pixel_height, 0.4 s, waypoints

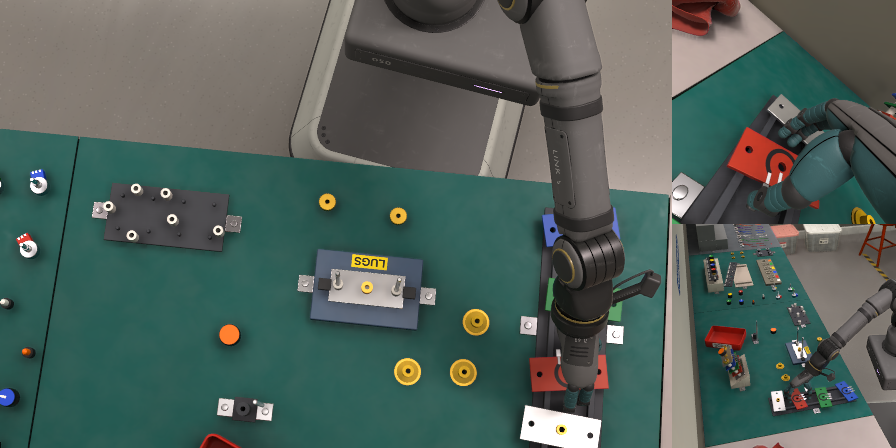R 295 1315 89, 15 99 -3, -15 -1 -99, 60, tips 12 3 105, 18 76 106, 3 76 105. Base. Camera 1344, -1 98 21, 100 1 0

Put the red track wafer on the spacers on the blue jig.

R580371022500500500501t500500500i500501500m500500500
